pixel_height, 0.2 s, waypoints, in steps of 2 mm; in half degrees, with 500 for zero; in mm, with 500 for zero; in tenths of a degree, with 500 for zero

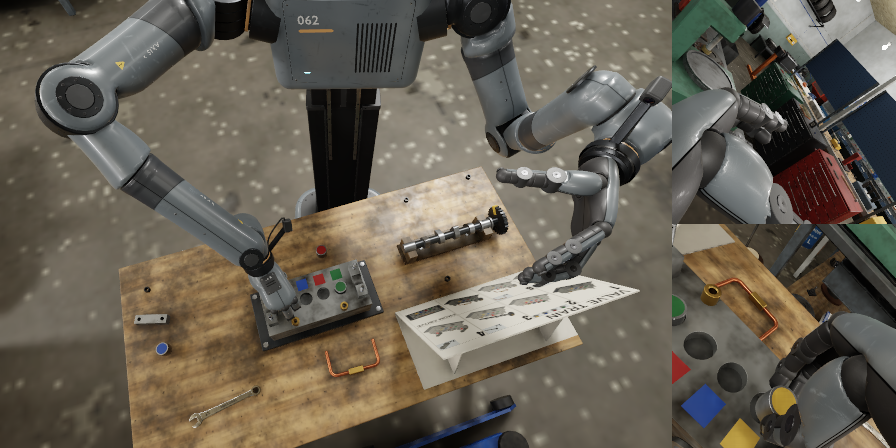R -120 901 237, -1 100 3, 49 3 -87, 22, tips 17 25 124, 25 64 125, 6 64 125, -14 43 56. L 215 409 200, -99 4 -15, -15 -8 99, 96, tips 17 13 122, 29 -106 123, 6 -107 125, -18 -107 121. Base. Camera 1819, 0 90 43, 100 0 0

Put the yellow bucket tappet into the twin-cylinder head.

R286299458500500500485t502514497i499491497m500495498r500499501 L522219705 B500500500
